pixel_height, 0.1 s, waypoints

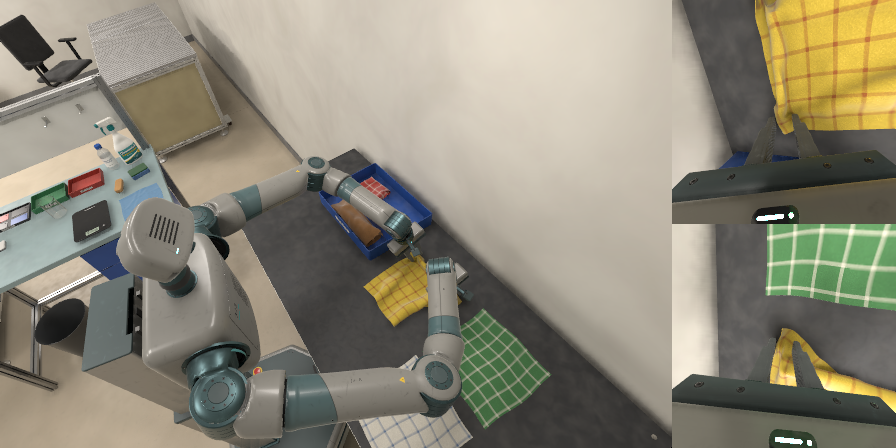R 255 1120 564, 28 94 17, -81 33 -48, 31. L 151 1120 741, 27 95 17, -81 32 -48, 31. Base. Camera 1150, -10 77 63, 99 13 0

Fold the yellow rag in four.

R452292055495500508500 L413251058496500507503 B500499500
